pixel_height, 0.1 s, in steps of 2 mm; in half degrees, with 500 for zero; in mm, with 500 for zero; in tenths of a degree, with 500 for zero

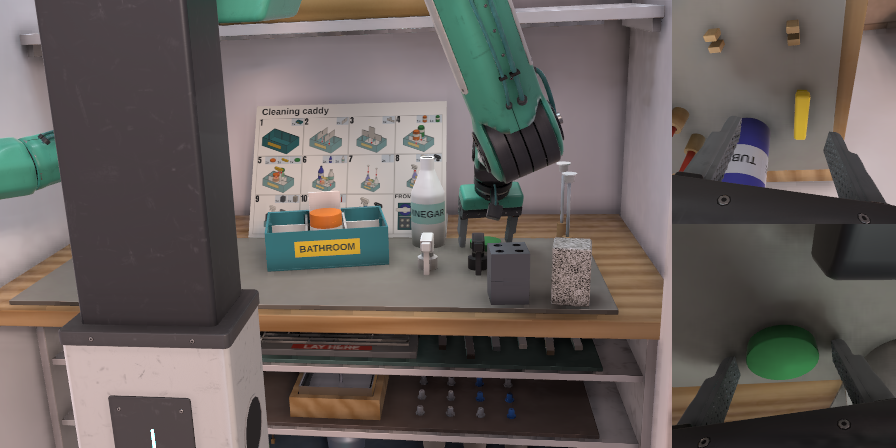R 268 460 1454, -2 91 42, -100 0 -4, 80. L -351 374 1302, -35 93 13, -42 -3 -90, 72. Base. Camera 1287, -1 28 96, 100 5 0

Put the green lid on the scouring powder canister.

R484238413500500500500 L126242450505484504500 B500500500
